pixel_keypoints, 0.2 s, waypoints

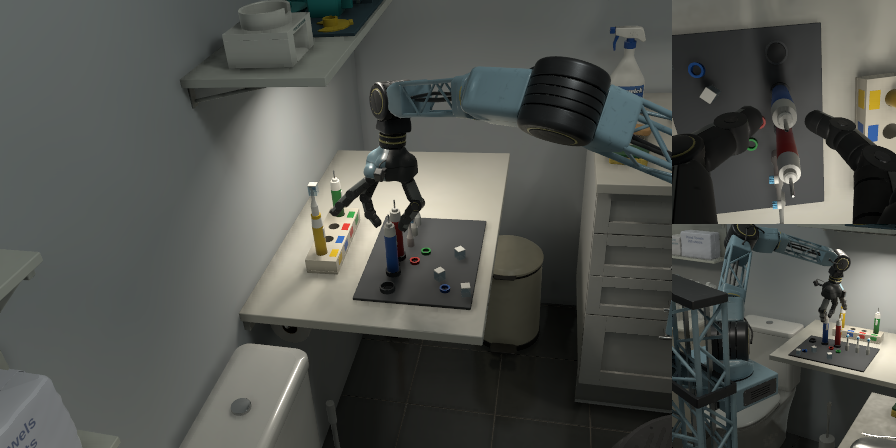R 123 -9 1536, 0 92 39, -91 -16 38, 40, tips 0 -33 176, 30 124 157, 0 30 178, -30 125 157. Base. Camera 1800, -12 -84 -52

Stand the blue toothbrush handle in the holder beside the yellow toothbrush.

R553429503563505506541499503t500502500i500500500m500498500r500500500 B500500500
